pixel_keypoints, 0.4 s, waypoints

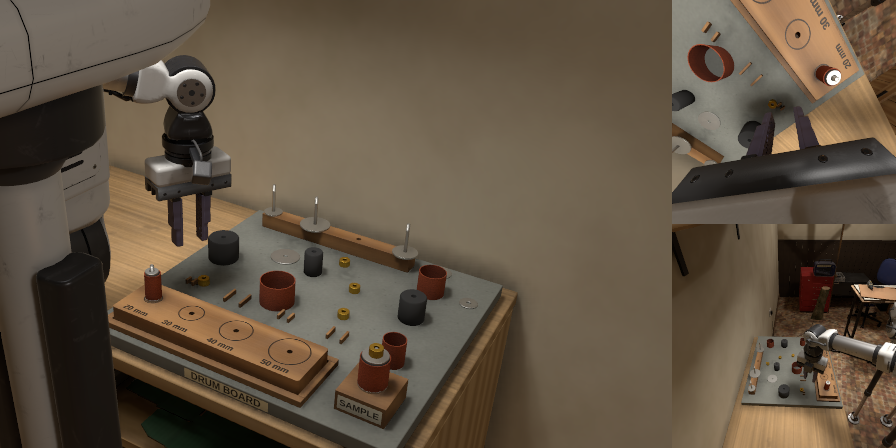R -213 14 1097, -7 89 46, -82 21 -54, 28. Base. Camera 1455, 7 -89 -46

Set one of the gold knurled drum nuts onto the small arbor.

R365409526376510530356528520 B500500500
